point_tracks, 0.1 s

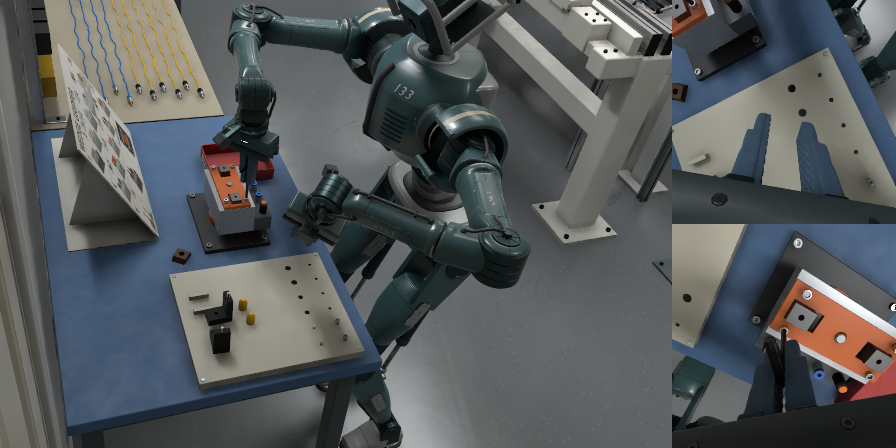R -188 -99 1621, -13 75 65, -89 -38 26, 5. L -65 23 1503, -28 34 89, 86 50 8, 24. Base. Camera 1155, 13 -75 -65
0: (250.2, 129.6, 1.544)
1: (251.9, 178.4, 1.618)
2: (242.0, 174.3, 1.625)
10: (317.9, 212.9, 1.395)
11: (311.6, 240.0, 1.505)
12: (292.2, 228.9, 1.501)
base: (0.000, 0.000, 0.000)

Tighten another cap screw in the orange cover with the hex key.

0: (250.1, 131.6, 1.547)
1: (250.3, 180.3, 1.621)
2: (243.3, 176.1, 1.629)
10: (317.9, 212.9, 1.395)
11: (311.5, 240.1, 1.504)
12: (292.1, 228.9, 1.501)
